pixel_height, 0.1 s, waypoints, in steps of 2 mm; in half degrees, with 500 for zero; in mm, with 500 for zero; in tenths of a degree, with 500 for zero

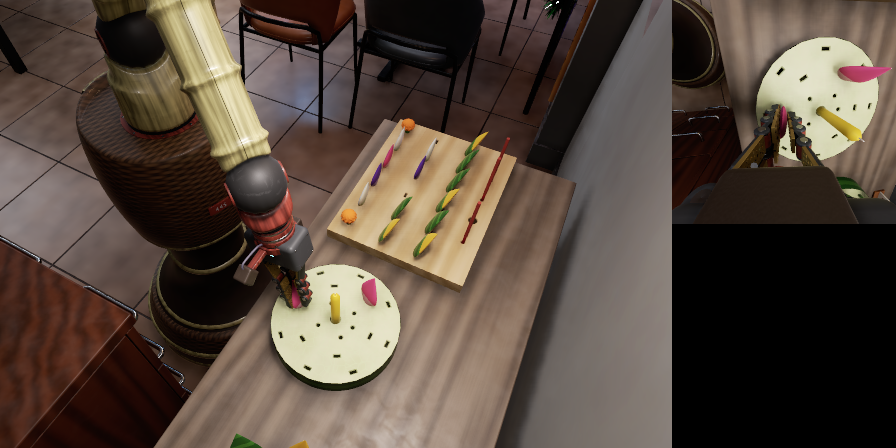R -73 757 414, 14 99 -7, 87 -16 -46, 11. Base. Camera 1640, -1 80 60, 100 1 0

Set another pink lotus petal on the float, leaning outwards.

R298294441500500500507 B501500500
